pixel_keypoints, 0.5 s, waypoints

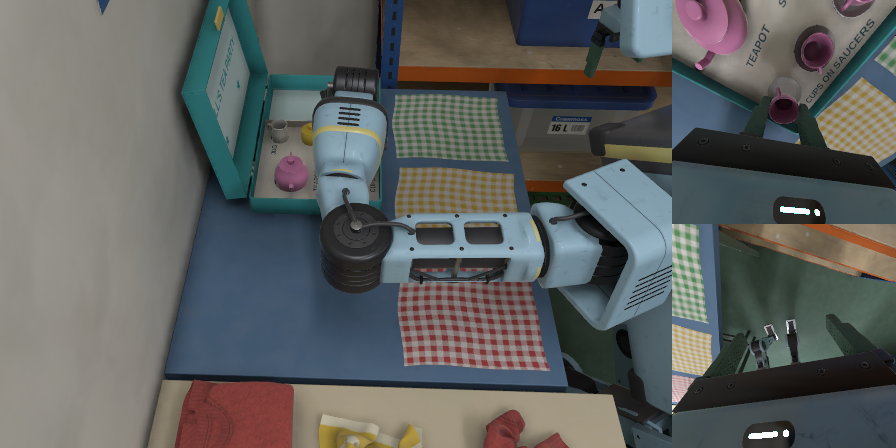R 547 -317 1326, 0 66 75, 90 -32 28, 110. L 29 -90 1255, -2 62 79, 95 -23 20, 38. Base. Camera 948, 0 -66 -75

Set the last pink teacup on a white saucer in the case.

R795176500 L517364511527429510501437511 B500500500
